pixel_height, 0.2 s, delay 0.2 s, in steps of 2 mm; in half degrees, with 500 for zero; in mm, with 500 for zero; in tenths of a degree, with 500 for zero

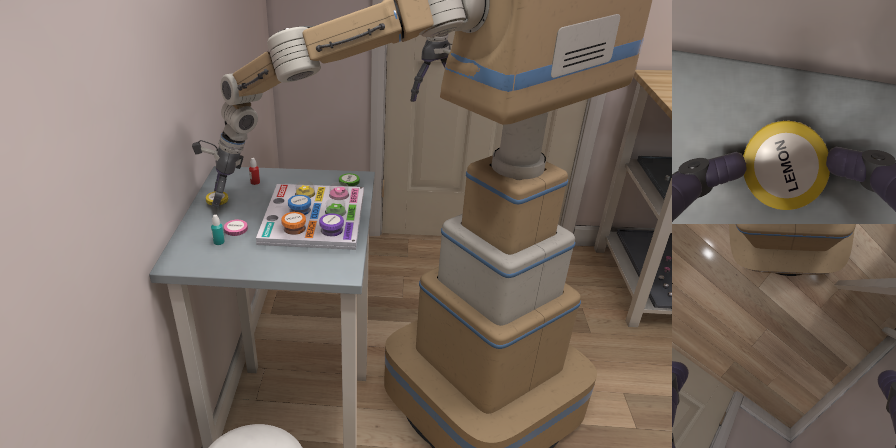R 268 621 1646, 1 100 -2, -84 0 -54, 126, tips 0 -74 146, 0 74 147. L -316 765 1303, -35 94 -2, -9 -1 100, 48, tips 0 34 134, 0 -31 134. Base. Camera 1559, -1 54 84, 100 2 0

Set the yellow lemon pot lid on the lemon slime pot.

R433090469i500500500 L233180422500491500485t500486496i500518494 B500500500
